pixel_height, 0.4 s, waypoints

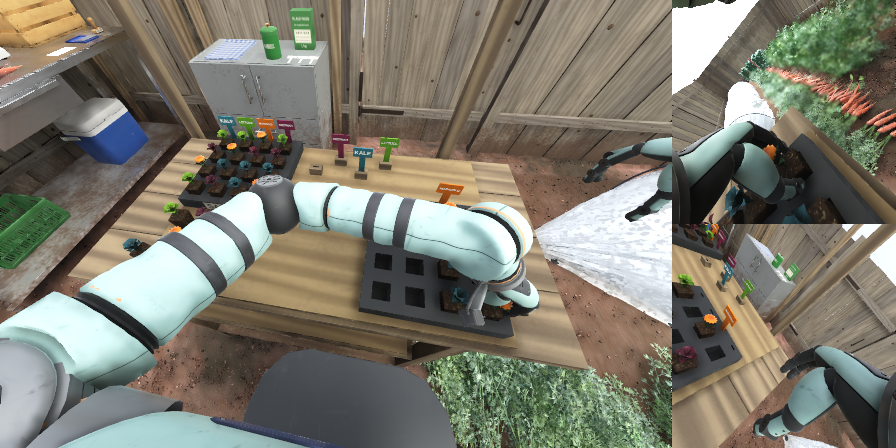R 410 262 231, 0 100 0, -8 0 100, 64, tips 13 1 105, 18 77 106, 4 78 105. L 256 407 106, -1 100 1, -98 -1 18, 29, tips 13 -18 104, 18 -60 105, 4 -61 105. Base. Head 10 46. Camera 466, -2 82 58, 100 3 0

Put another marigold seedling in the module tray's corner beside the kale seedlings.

R580186198500502500483t500510500i500491500m500490500 L490306057500500500497t500500500i500501500 B500500500 E499500
